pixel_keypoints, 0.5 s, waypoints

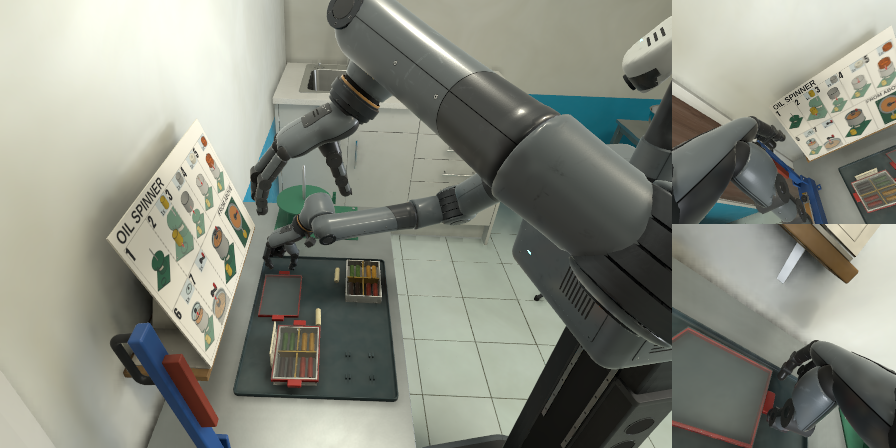R -155 114 1220, -4 81 59, -98 -14 13, 25, tips 17 18 124, 26 75 125, 6 44 75, -13 40 67. L -45 -47 606, -3 81 59, 98 -8 16, 96, tips 17 13 122, 29 -106 123, 6 -107 125, -18 -107 121. Camera 859, 3 -81 -59

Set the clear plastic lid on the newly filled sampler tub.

R445513508456565507438560508t500500500i500500500m500500500r500500500 L466327499
